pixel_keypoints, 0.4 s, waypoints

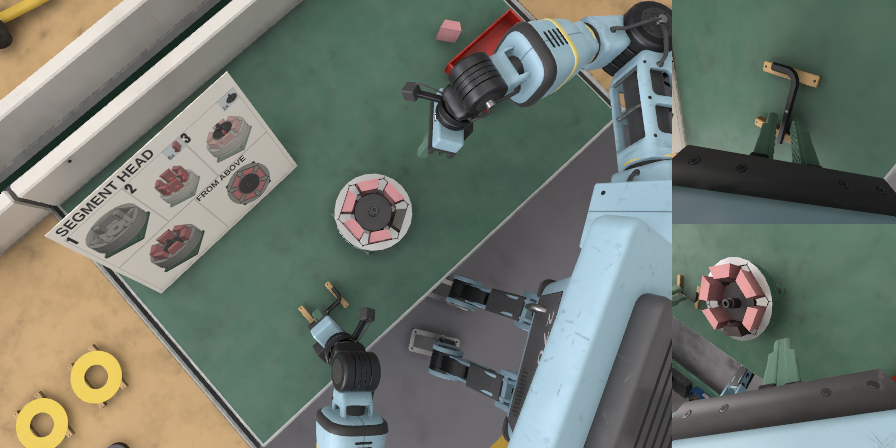R 174 -144 902, -22 36 91, 12 -91 39, 0. L -31 207 1004, -32 -26 91, 59 70 41, 19. Base. Camera 1042, 0 -10 -99

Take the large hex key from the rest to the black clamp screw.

R614337501 L504681504490647503480631502 B500500500
